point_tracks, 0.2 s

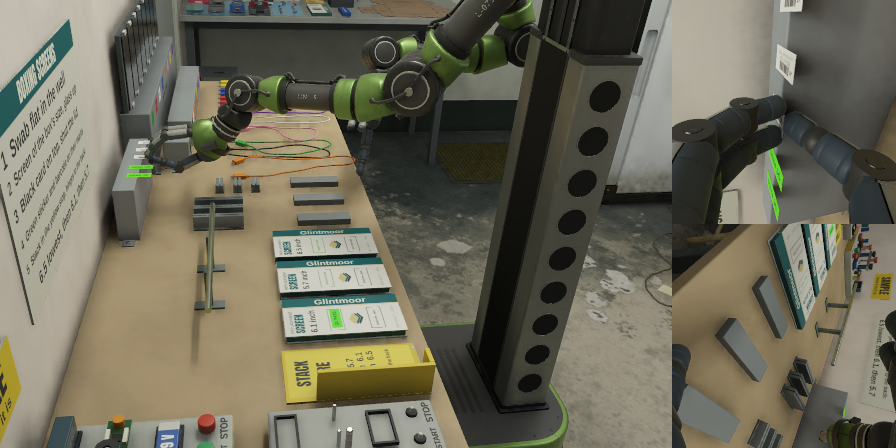R 50 -167 1402, -25 82 -52, -8 -55 -83, 126, tips 0 -75 145, 12 75 146, -12 74 147. L -373 -141 1315, -96 28 0, 23 82 52, 0, tips 0 8 145, 12 -7 146, -12 -7 147. Base. Camera 1463, 5 -87 -50
0: (370.1, 107.2, 1.464)
1: (359.4, 167.6, 1.463)
2: (355.8, 124.3, 1.342)
3: (0.000, -0.075, 0.145)
4: (0.012, 0.075, 0.146)
5: (-0.012, 0.074, 0.147)
10: (209.7, 138.3, 1.316)
11: (155.4, 158.7, 1.320)
12: (151.7, 150.1, 1.310)
13: (0.000, 0.008, 0.145)
14: (0.012, -0.007, 0.146)
15: (-0.012, -0.007, 0.147)
base: (0.000, 0.000, 0.000)

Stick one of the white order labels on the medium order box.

0: (370.1, 107.2, 1.464)
1: (359.5, 167.6, 1.463)
2: (355.7, 124.3, 1.342)
4: (0.012, 0.074, 0.147)
5: (-0.012, 0.074, 0.146)
10: (212.7, 135.2, 1.307)
11: (158.1, 155.4, 1.314)
12: (154.4, 146.8, 1.303)
13: (0.000, 0.006, 0.145)
14: (0.012, -0.006, 0.146)
15: (-0.012, -0.005, 0.146)
